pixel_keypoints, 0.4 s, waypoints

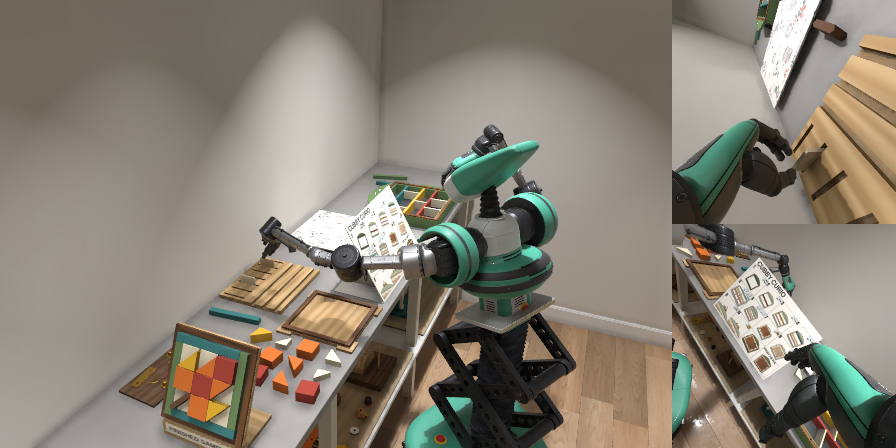R 467 -141 2096, 1 90 43, -100 0 2, 96, tips 15 -12 123, 21 106 124, 4 106 125, -13 107 122, -28 104 102. L -262 112 2121, -47 67 57, -42 40 -82, 18, tips 15 -30 124, 23 -64 126, 6 -63 125, -10 -40 66, -21 -39 60. Base. Camera 1089, 0 -90 -43

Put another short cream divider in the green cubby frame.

R625397500t500500500i500500500m500500500r500500500l500500500 L443524507428559505434550509t500500500i500500500r500499499l500500500
